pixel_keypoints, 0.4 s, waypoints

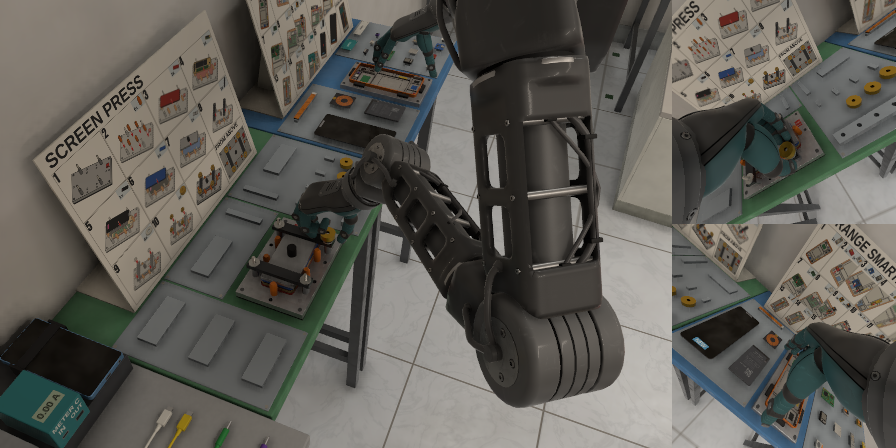R 147 -328 1279, -2 68 73, -98 -16 13, 96, tips 15 -12 123, 21 106 124, 4 106 125, -13 107 122. L -14 13 996, -1 68 73, 92 29 -25, 33, tips 15 -23 125, 23 -70 125, 7 -71 125, -10 -40 66. Base. Camera 801, 2 -68 -73

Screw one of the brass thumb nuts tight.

Rt500500500i500500500r500500500 L472433497489521496457506498t500499499i500500500m500499500r500500500 B500500500
